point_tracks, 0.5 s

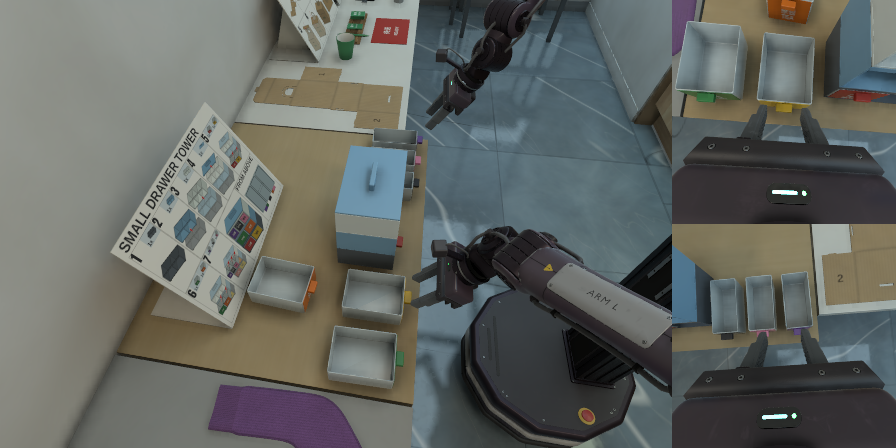R 248 -277 1037, -46 47 76, 17 -79 59, 48. L 168 134 809, -54 43 73, 17 -79 59, 48. Base. Camera 812, -4 -61 -79
0: (462.7, 82.7, 0.947)
1: (430.0, 124.8, 1.017)
2: (430.7, 108.5, 1.057)
10: (463.4, 268.8, 0.722)
11: (418.6, 274.7, 0.829)
12: (417.0, 304.3, 0.789)
base: (0.000, 0.000, 0.000)

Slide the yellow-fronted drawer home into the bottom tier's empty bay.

0: (462.5, 82.8, 0.947)
1: (429.8, 124.9, 1.018)
2: (430.5, 108.5, 1.058)
10: (453.7, 279.3, 0.757)
11: (411.4, 292.1, 0.852)
12: (410.7, 303.9, 0.836)
